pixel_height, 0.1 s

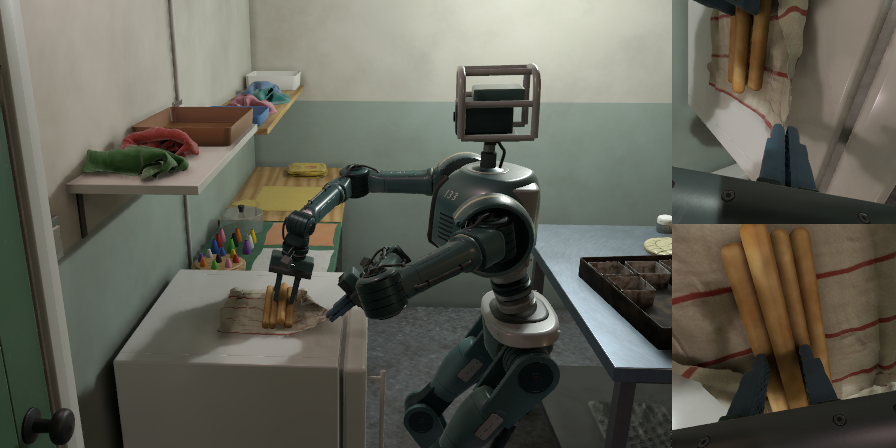R -137 734 1581, -23 97 -1, -97 -23 -4, 32. L -10 723 1455, -71 70 5, 70 72 -5, 2. Base. Camera 773, 0 32 95, 100 0 0

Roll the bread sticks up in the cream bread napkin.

R283296041 L331314050500500500499 B500500500
